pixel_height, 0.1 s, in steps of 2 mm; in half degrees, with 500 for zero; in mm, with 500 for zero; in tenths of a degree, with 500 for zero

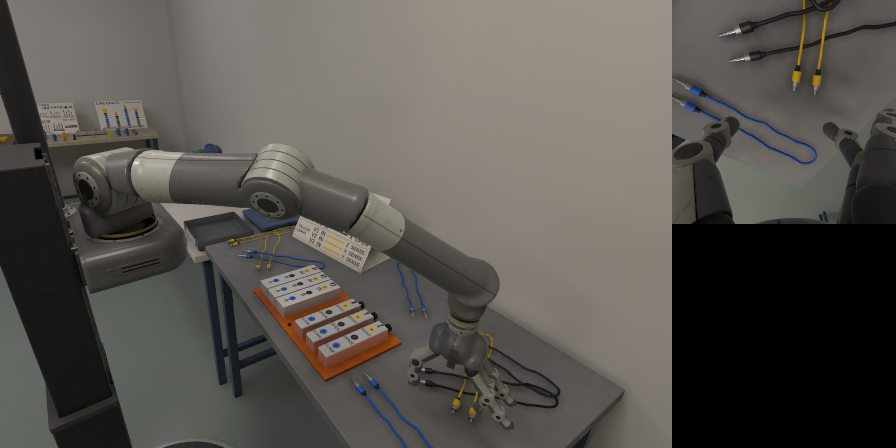R 259 658 603, -1 100 1, 88 1 -47, 115, tips 0 -74 176, 30 121 160, 0 65 178, -30 121 160. Base. Camera 1619, 1 41 91, 100 -3 0

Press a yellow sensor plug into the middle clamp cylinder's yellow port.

R446397471500501499483t500508499i500503497m500488500r500503497
